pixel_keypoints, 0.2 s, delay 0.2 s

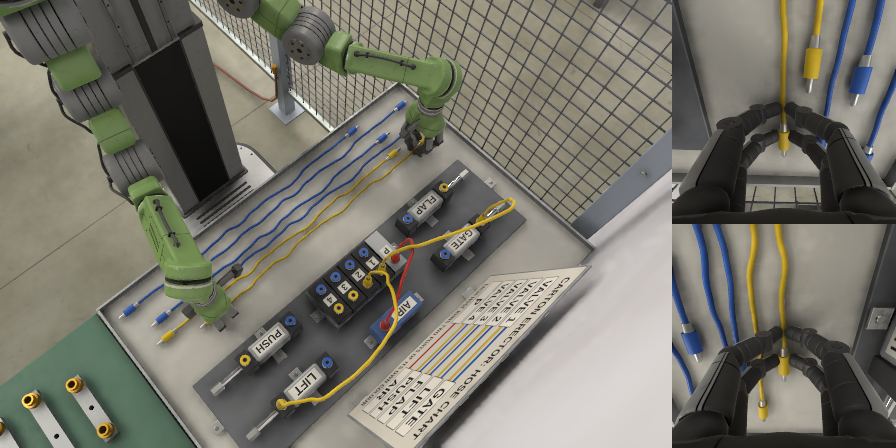R -256 190 1163, 1 38 92, 70 66 -28, 1, tips 18 -8 148, 18 9 148, -18 12 146, -18 -12 146. L 208 -202 1343, -3 42 91, -68 -67 28, 1, tips 19 7 148, 18 -10 147, -18 -12 146, -18 12 146. Base. Camera 1159, 1 -40 -91

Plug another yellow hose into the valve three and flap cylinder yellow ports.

R369603482381622483385630484t500515493i500479490m500482492r500518493 L591330485581373485585378486t500485493i500520491m500518492r500483492 B500500500
